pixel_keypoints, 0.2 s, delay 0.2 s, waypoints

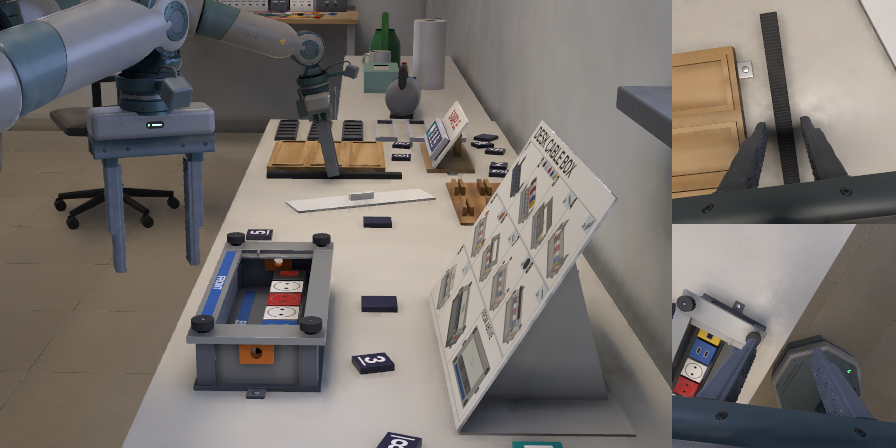R -199 35 1157, -1 96 28, -94 9 -33, 70. L -7 -120 2227, 21 94 27, 0 28 -96, 44. Base. Camera 533, 0 -96 -28

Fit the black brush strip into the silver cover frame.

R317388500361540500281552500 L484335500496418509496414492 B500501500
